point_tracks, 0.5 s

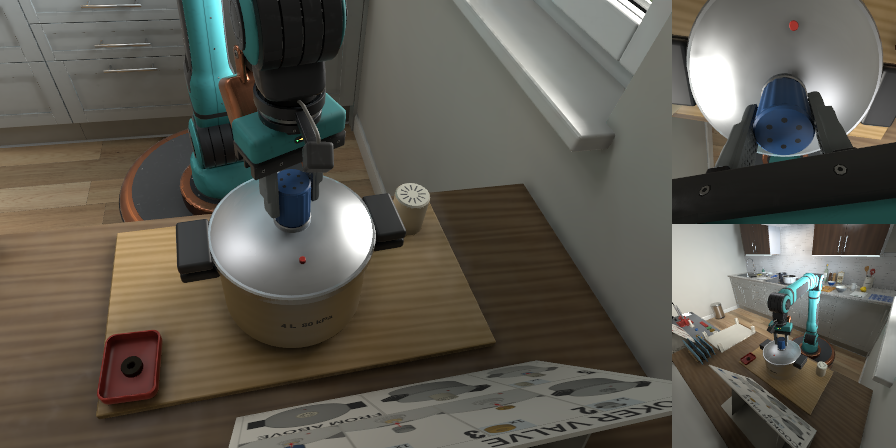R -53 -32 563, -5 65 75, -83 40 -40, 45. Camera 614, 6 -66 -75
0: (289.1, 113.6, 0.472)
1: (313.7, 186.5, 0.576)
2: (267.4, 206.5, 0.550)

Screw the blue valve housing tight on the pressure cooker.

0: (288.9, 110.2, 0.471)
1: (318.1, 182.6, 0.576)
2: (263.1, 206.2, 0.545)
